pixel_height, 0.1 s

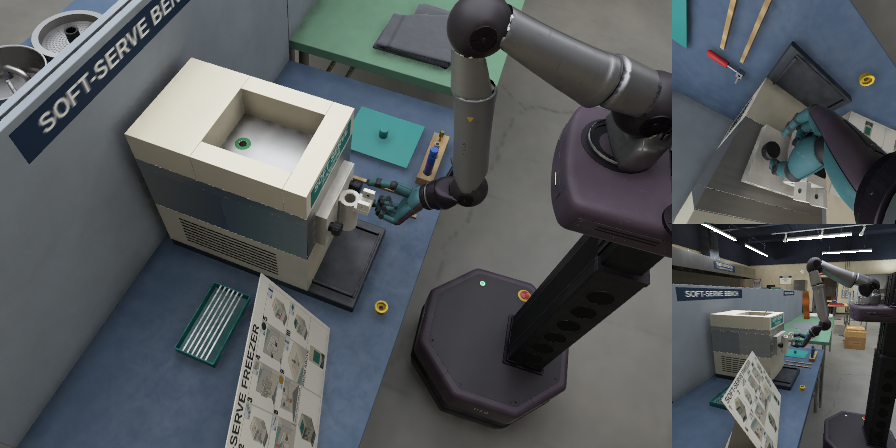R 121 934 707, -94 3 35, -1 100 -10, 27, tips 15 18 124, 15 76 125, 6 44 74, -10 40 65, -21 39 59. Base. Camera 1188, 3 83 55, 100 -4 0

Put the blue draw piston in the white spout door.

R385196255500500500499t500499500i500500500m500500500r500500501l500500501
